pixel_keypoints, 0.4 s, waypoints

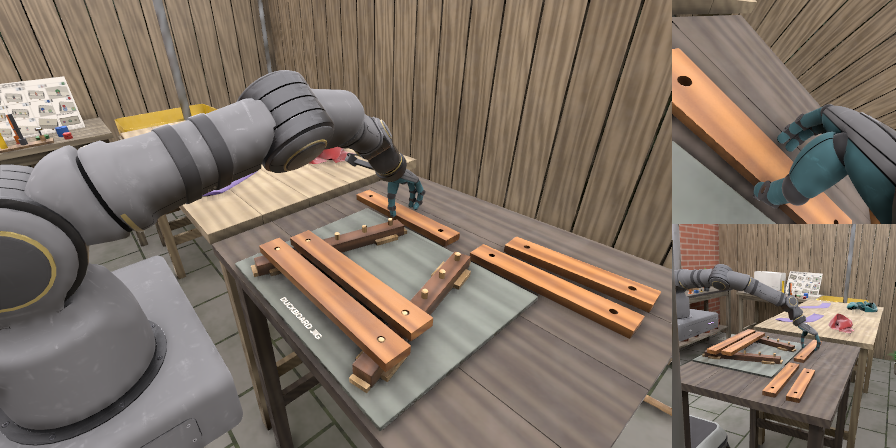R 155 -37 835, 6 87 50, 81 -33 48, 49, tips 12 9 104, 18 70 105, 3 70 105. Base. Camera 419, -6 -86 -50

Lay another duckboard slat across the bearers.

R568407506554488504577473508t500500500i500500500m500500500 B500500500
